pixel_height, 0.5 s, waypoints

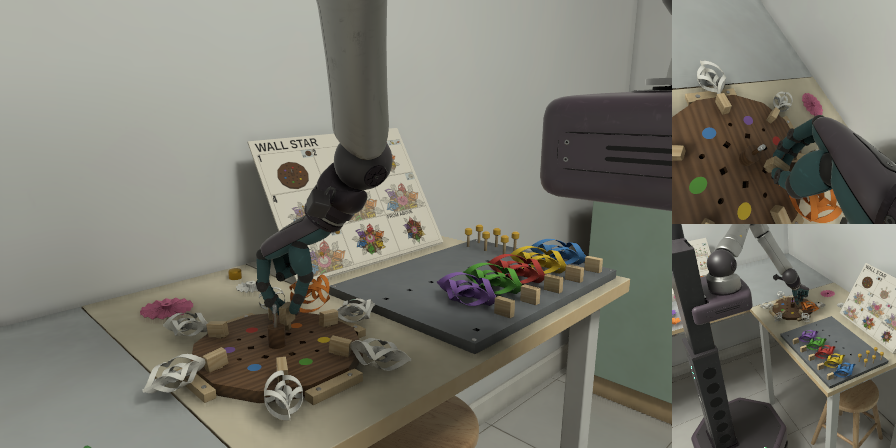R -79 295 724, 0 100 0, -95 0 31, 7, tips 16 36 124, 24 58 125, 7 57 125, -10 43 56, -22 41 51. Base. Camera 339, -1 24 97, 100 3 0

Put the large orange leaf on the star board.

R287316025500500500493t502514496i499493497m499492496r500500500l501499500 B500500500
